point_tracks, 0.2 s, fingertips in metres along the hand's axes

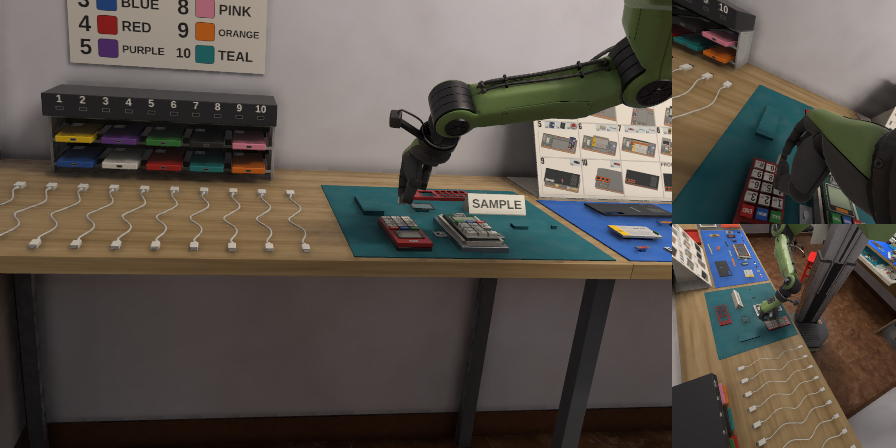R 120 -39 1139, -24 91 34, 1 -35 94, 4, tips 18 33 107, 19 59 108, 6 45 65, -10 42 58. Base. Camera 355, 7 -95 -31
0: (420.6, 137.1, 1.098)
1: (402.4, 203.2, 1.127)
2: (401.2, 199.0, 1.150)
3 thumb: (0.018, 0.033, 0.107)
4 index: (0.019, 0.059, 0.108)
5 middle: (0.006, 0.045, 0.065)
6 ring: (-0.010, 0.042, 0.058)
base: (0.000, 0.000, 0.000)

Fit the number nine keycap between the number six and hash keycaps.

0: (425.1, 137.7, 1.096)
1: (407.8, 204.0, 1.126)
2: (404.9, 200.3, 1.144)
3 thumb: (0.018, 0.037, 0.105)
4 index: (0.019, 0.054, 0.106)
6 ring: (-0.010, 0.041, 0.058)
